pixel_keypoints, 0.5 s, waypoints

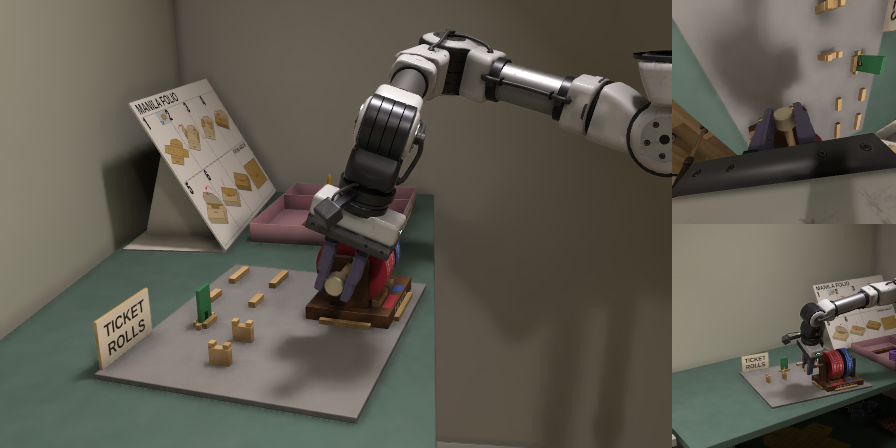R -1 80 894, -27 86 44, -91 -38 18, 26. Camera 429, -2 -95 -30

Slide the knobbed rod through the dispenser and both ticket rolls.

R525467510513595509486577508
